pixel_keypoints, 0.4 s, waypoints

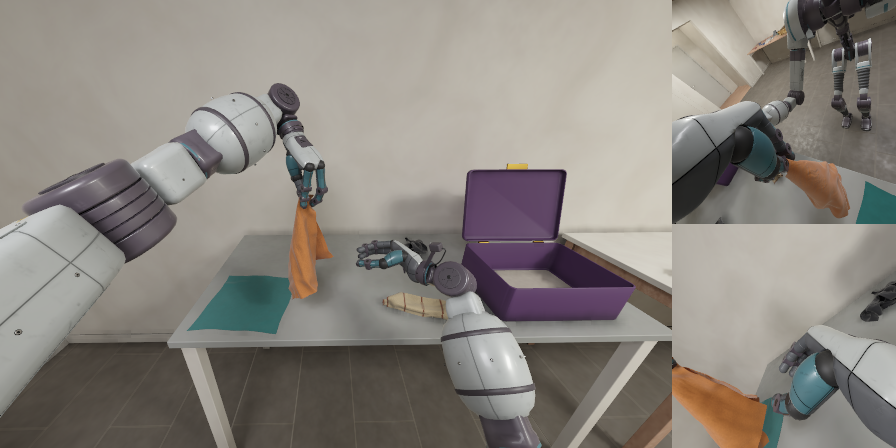R 81 99 722, -97 13 20, 14 -40 90, 41, tips 22 28 153, 30 88 155, 6 91 154. L -76 -61 631, 0 91 41, -72 -28 63, 0, tips 18 -50 153, 33 -59 154, 5 -63 155. Base. Head 0 24. Camera 1390, 0 -91 -41

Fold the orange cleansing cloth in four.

R557539449513553467517535478t500498500i500501500m500500500 L467393501466462505473466497t507472489i496515493m502511494 B500500500
